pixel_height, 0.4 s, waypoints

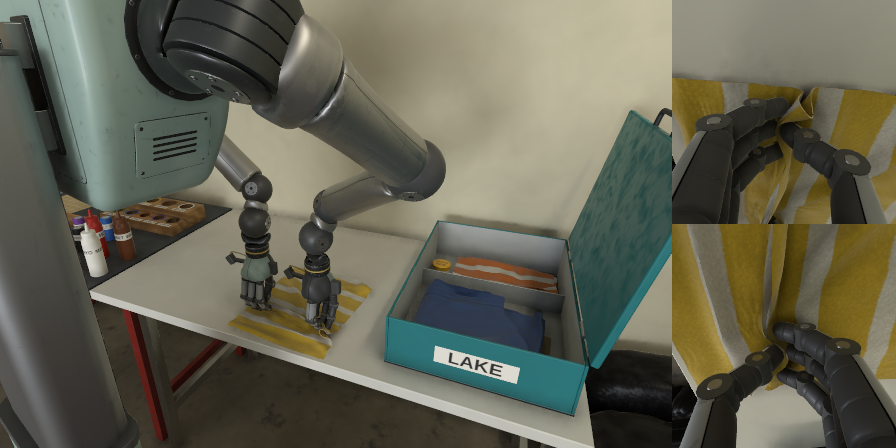R -46 629 824, 1 100 3, 45 -3 89, 0, tips 0 -9 145, 23 0 145, 0 9 147, -23 -1 144. L -202 630 909, 0 100 -1, 45 1 89, 0, tips 0 5 142, 23 -5 144, 0 -12 146, -23 -4 144. Base. Camera 648, 0 41 91, 100 1 0

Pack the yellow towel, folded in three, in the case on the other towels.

R321309049500501499500t500512495i500497499m500490496r500499499 L261291048500500500500t500493497i500500499m500508498r500500500 B500500500
